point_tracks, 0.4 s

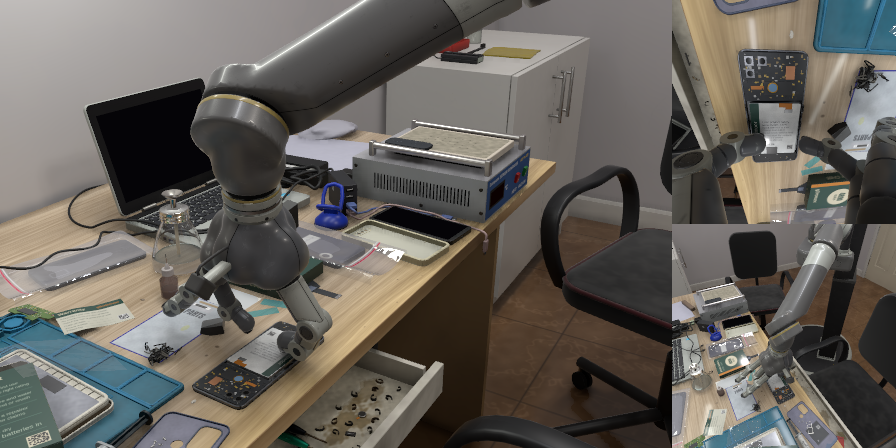R -82 130 820, 1 83 56, -82 -31 48, 39, tips 0 -34 158, 30 120 161, 0 28 160, -30 124 157. Camera 466, -1 -92 -40
0: (256.4, 252.0, 0.753)
1: (284.2, 345.2, 0.806)
2: (244.8, 325.6, 0.834)
3: (0.000, -0.034, 0.158)
4: (0.030, 0.120, 0.161)
5: (0.000, 0.028, 0.160)
6: (-0.030, 0.124, 0.157)

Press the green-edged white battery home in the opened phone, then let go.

0: (256.0, 254.6, 0.755)
1: (281.0, 345.9, 0.810)
2: (246.7, 329.0, 0.834)
3: (0.000, -0.030, 0.158)
4: (0.030, 0.124, 0.158)
5: (0.000, 0.023, 0.159)
6: (-0.030, 0.124, 0.158)
